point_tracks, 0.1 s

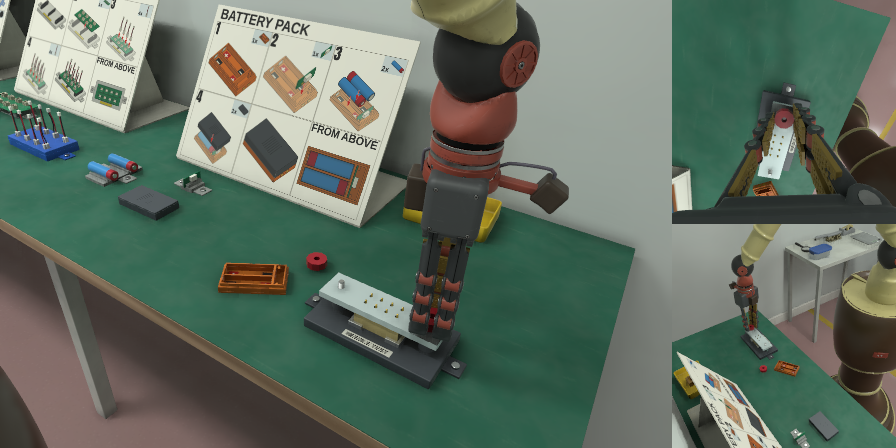R 109 93 561, -4 84 54, -30 51 -81, 28. Base. Camera 452, 4 -84 -55
0: (451.6, 215.6, 0.496)
1: (436.7, 294.4, 0.581)
2: (430.3, 322.3, 0.542)
base: (0.000, 0.000, 0.000)

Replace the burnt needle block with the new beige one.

0: (451.2, 216.0, 0.497)
1: (444.6, 299.5, 0.575)
2: (420.9, 317.1, 0.549)
